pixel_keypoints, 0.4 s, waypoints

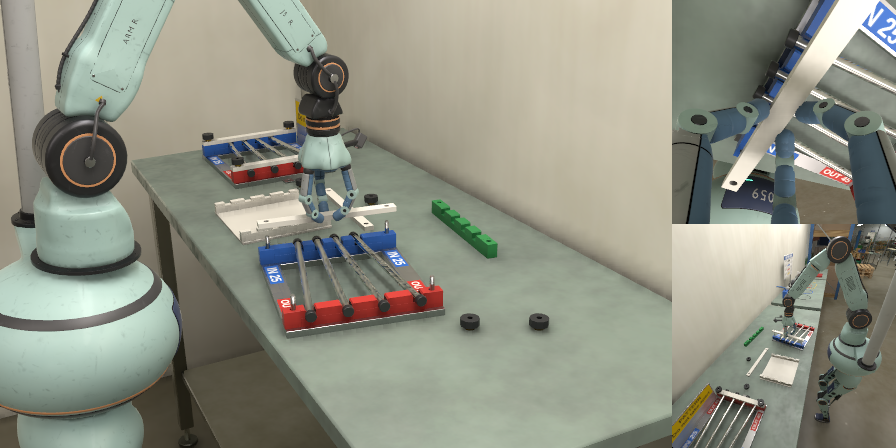R -17 -21 1491, 4 93 37, 24 35 -90, 24, tips 0 -22 146, 16 10 145, -16 10 146. Base. Camera 623, -4 -93 -37

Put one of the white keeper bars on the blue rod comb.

R488393502490485497494493506t500504499i498497499m502496499 B500500500
